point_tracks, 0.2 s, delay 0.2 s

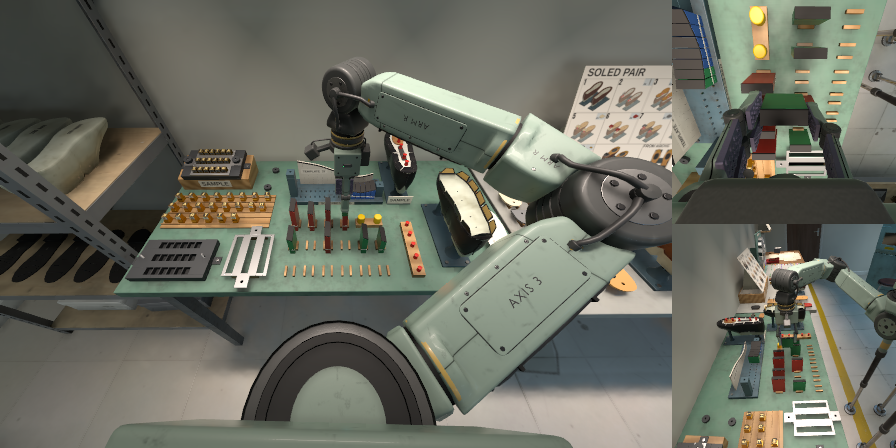R 21 -68 554, 0 64 77, 1 77 -64, 49. Base. Head 1 50. Camera 543, 0 -64 -77
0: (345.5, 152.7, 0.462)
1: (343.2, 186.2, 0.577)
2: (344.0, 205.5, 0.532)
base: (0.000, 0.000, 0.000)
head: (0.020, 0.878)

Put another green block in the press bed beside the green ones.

0: (340.1, 124.5, 0.507)
1: (339.0, 161.0, 0.620)
2: (339.5, 175.9, 0.579)
